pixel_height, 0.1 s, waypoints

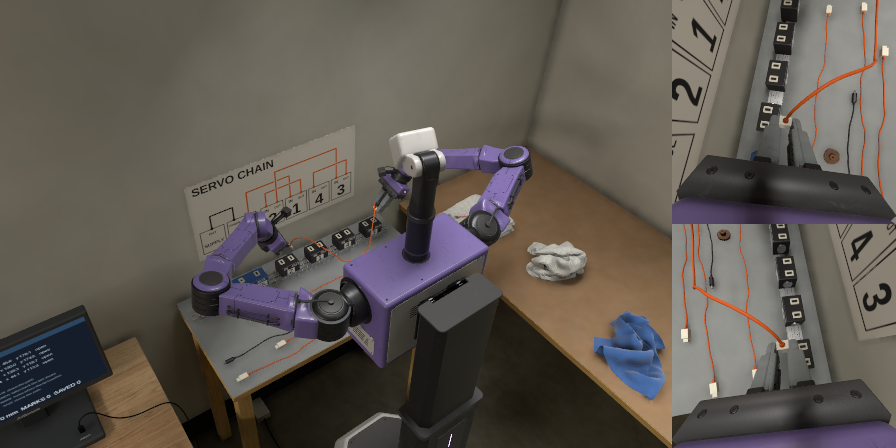R 141 1371 1591, -52 84 -17, -54 -17 82, 16. L -160 1372 1392, 36 84 41, 55 17 -82, 16. Base. Camera 1550, 0 67 74, 100 0 0

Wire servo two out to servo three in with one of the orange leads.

R377207164477499503484 L291246166493501477484 B501500501
